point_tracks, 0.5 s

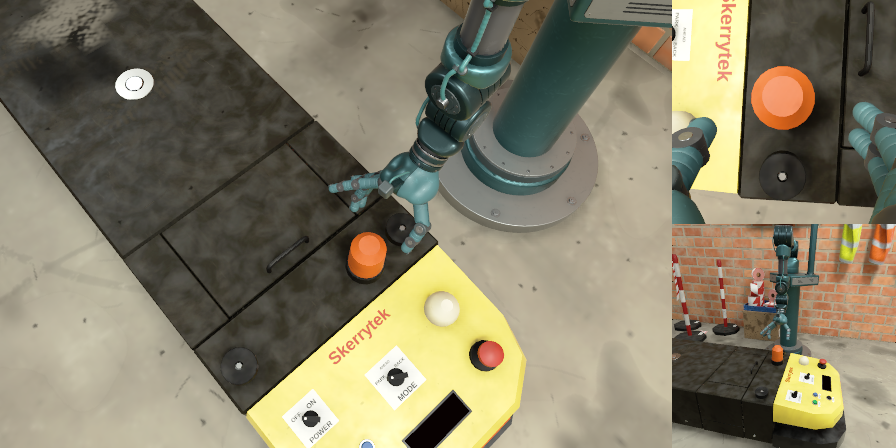R 85 -3 963, -40 68 61, -72 -65 26, 99, tips 0 -60 145, 35 102 129, 12 57 147, -12 58 147, -35 100 132. Camera 1350, 3 -39 -92
0: (415.6, 171.5, 0.889)
1: (407.8, 243.6, 0.947)
2: (358.3, 200.1, 0.978)
3: (0.000, -0.060, 0.145)
4: (0.035, 0.102, 0.129)
5: (0.012, 0.057, 0.147)
6: (-0.012, 0.058, 0.147)
7: (-0.035, 0.100, 0.132)

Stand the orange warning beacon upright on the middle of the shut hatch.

0: (400.2, 199.9, 0.949)
1: (391.4, 263.8, 1.008)
2: (349.9, 226.5, 1.036)
3: (0.000, -0.054, 0.145)
4: (0.035, 0.101, 0.130)
5: (0.012, 0.052, 0.147)
6: (-0.012, 0.051, 0.147)
7: (-0.035, 0.103, 0.128)
